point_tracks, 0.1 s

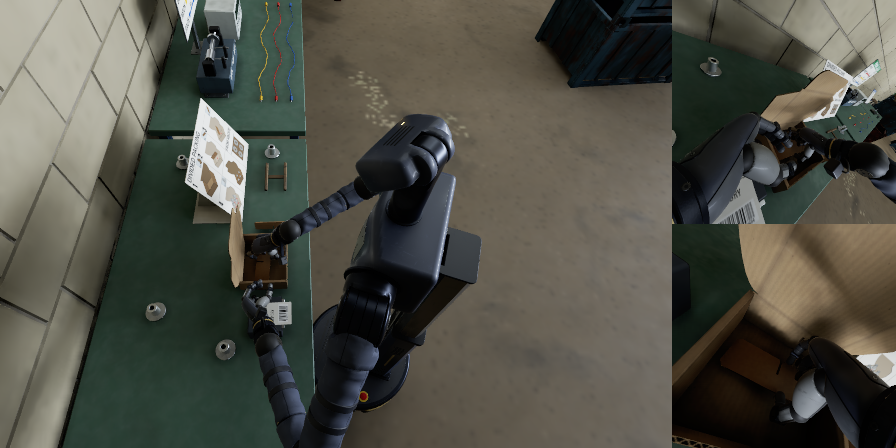R -270 131 1386, -7 52 85, -100 -4 -5, 29, tips 15 17 109, 16 77 111, 6 45 63, -10 43 57, -22 42 51. L -227 197 1172, 29 -56 78, 96 14 -25, 20, tips 15 -29 124, 24 -64 125, 7 -64 125, -10 -40 66, -21 -39 60. Base. Camera 1284, 7 -52 -85
0: (259.6, 242.8, 1.284)
1: (269.5, 258.3, 1.387)
2: (256.4, 257.8, 1.385)
3: (0.015, 0.017, 0.109)
4: (0.016, 0.077, 0.111)
5: (0.006, 0.045, 0.063)
6: (-0.010, 0.043, 0.057)
7: (-0.022, 0.042, 0.051)
10: (245.4, 313.5, 1.078)
11: (269.1, 286.2, 1.167)
12: (257.7, 283.9, 1.177)
13: (0.015, -0.029, 0.124)
14: (0.024, -0.064, 0.125)
15: (0.007, -0.064, 0.125)
16: (-0.010, -0.040, 0.066)
17: (-0.021, -0.039, 0.060)
base: (0.000, 0.000, 0.000)

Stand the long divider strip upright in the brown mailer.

0: (259.6, 242.8, 1.284)
1: (269.0, 258.2, 1.388)
2: (256.8, 257.7, 1.385)
3: (0.016, 0.020, 0.108)
4: (0.017, 0.074, 0.110)
6: (-0.010, 0.043, 0.056)
7: (-0.021, 0.042, 0.051)
